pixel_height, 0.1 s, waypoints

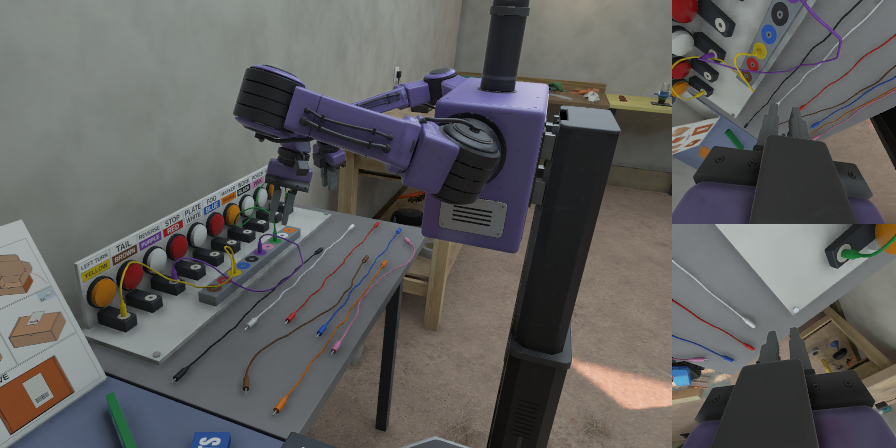R 0 498 1453, 4 96 27, -64 -18 74, 18. L -110 441 1045, -22 96 -16, 97 23 8, 18. Base. Camera 634, 2 40 92, 100 -4 0

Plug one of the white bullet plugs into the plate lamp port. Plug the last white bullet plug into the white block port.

R338193117518489479500 L269240162469512498500 B500500500
